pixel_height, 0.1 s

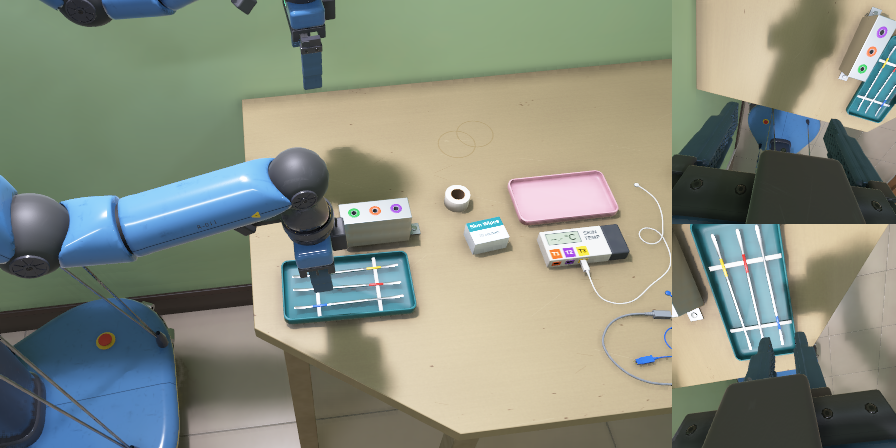R -35 845 535, 9 100 1, 11 -1 -99, 24. L -59 695 842, 0 100 0, 21 0 -98, 94. Camera 967, -1 80 60, 100 2 0

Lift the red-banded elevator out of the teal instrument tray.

R326268086501503496500 L305058272
